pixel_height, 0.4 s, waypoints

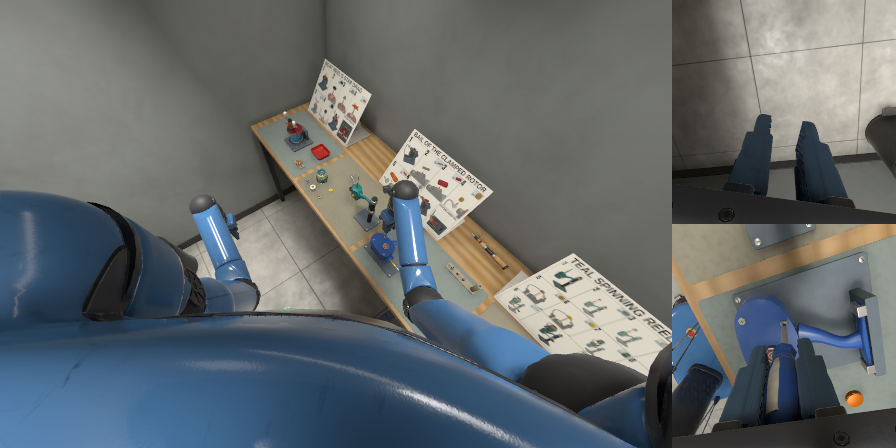R 205 762 404, 0 100 1, 88 -1 47, 24. L -410 804 384, 0 100 0, -95 0 -31, 23. Base. Camera 936, 0 88 48, 100 0 0

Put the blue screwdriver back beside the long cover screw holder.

R397226197500485500476 L232236132500499500500 B500500500
